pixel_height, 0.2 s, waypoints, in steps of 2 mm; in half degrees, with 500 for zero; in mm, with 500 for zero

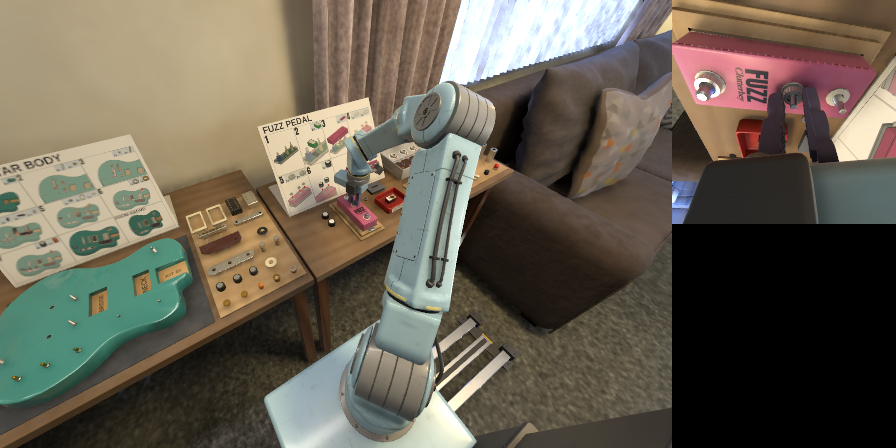R 66 578 640, -1 100 -1, -80 0 60, 15. Camera 1446, 0 73 68, 100 0 0

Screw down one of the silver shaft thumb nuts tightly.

R355201433500513499485
